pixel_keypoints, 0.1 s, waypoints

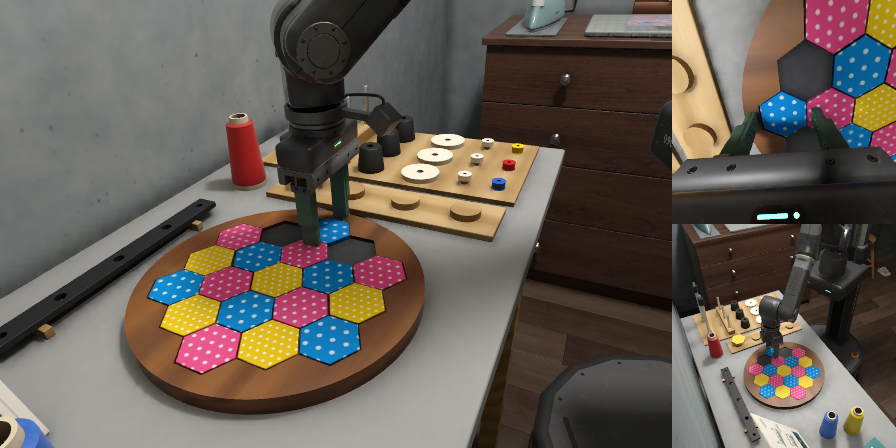R -12 -4 601, 7 86 51, -48 48 -73, 64. Camera 334, -7 -86 -51

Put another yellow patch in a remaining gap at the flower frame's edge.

R479315489504437490471480488
